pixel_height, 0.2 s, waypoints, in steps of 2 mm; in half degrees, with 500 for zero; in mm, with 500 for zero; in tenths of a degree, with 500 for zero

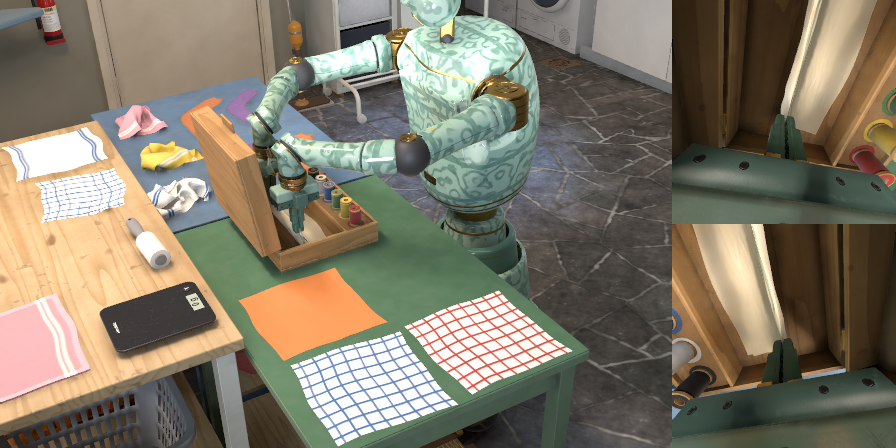R -233 1094 1940, -2 100 -2, -89 -2 -45, 2. L -154 1096 1781, 1 100 1, 89 -1 46, 2. Base. Camera 1966, -3 52 85, 100 5 0

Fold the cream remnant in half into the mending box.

R267199431500500500499 L294230430500500500499 B500500500
